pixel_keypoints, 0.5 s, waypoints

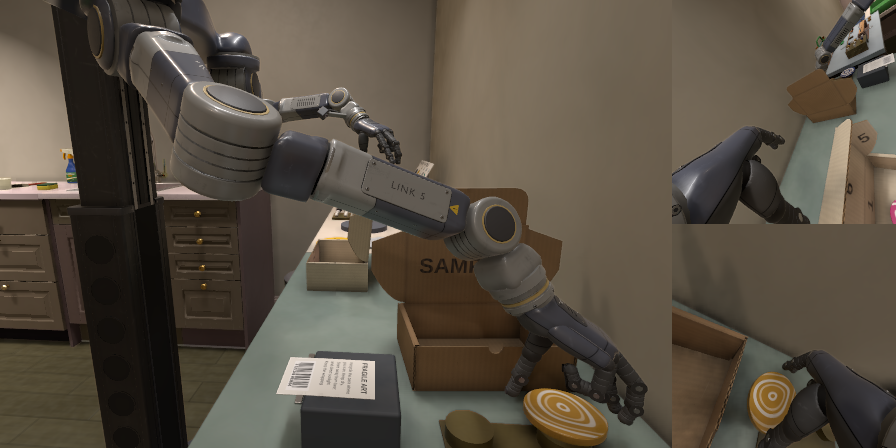R 283 214 459, 0 98 21, 94 7 -33, 96, tips 15 -12 123, 23 102 126, 6 107 125, -10 40 66, -22 39 60. L 116 -160 1001, 21 98 4, -59 9 81, 96, tips 15 12 123, 23 -105 125, 6 -106 126, -10 -40 66, -22 -39 60. Base. Camera 357, -1 -98 -21

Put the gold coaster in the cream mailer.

R737641508674759507780790507t500502501i500501499m500498500r500500499l500500500 L533344500528417500557403500t500500500i500499500m500500500r500500500l501500499 B500500500
